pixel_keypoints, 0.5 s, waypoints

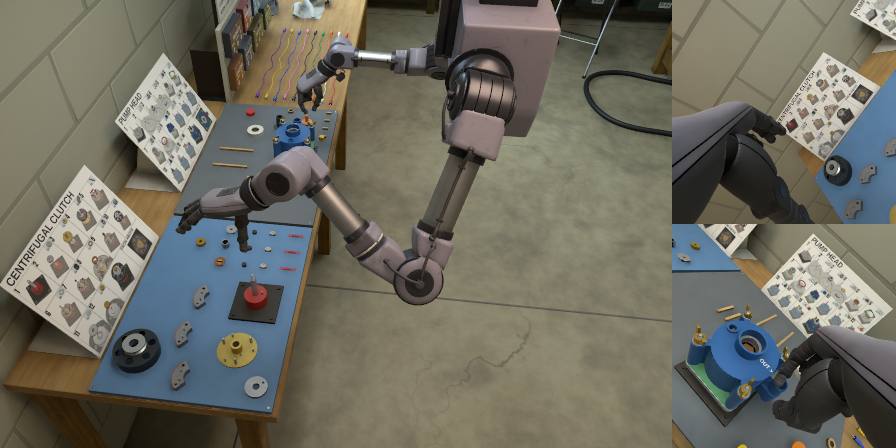R -88 -385 1898, 0 72 69, -99 10 -11, 5, tips 10 33 123, 22 61 125, 5 44 66, -12 41 58, -28 40 53. L -236 21 1126, -29 79 55, 91 41 -11, 96, tips 15 12 123, 26 -105 124, 5 -106 125, -16 -106 122, -40 -102 103. Base. Camera 1213, 0 -71 -70

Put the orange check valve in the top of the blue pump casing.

R469273561475320556466317563t504496501i500503500m500500508r500499507l500498506 L392440500 B500500500
